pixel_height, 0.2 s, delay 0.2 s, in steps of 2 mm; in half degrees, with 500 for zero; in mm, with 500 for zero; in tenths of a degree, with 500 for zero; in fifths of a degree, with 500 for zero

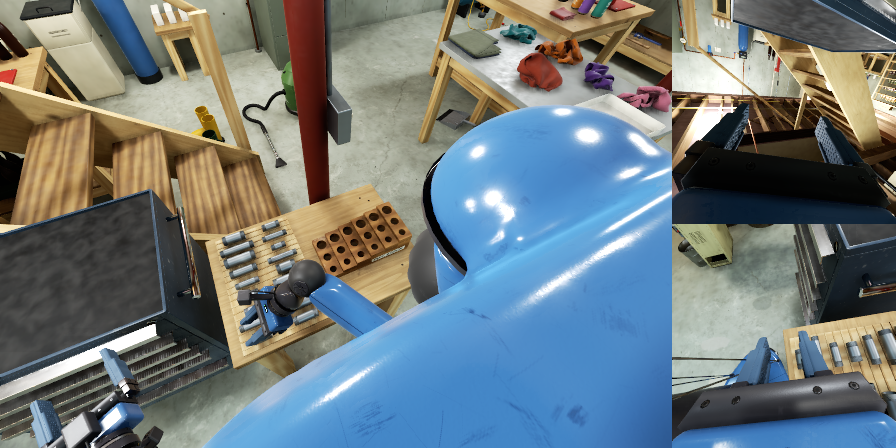R -203 692 154, -64 71 -30, -42 0 91, 41. L -428 531 39, -73 5 68, -68 -1 -73, 94. Base. Head -42 56. Camera 1704, 0 84 55, 100 0 0

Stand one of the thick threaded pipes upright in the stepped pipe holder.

R249331506500500500500 L075382586500500500500 B513458497
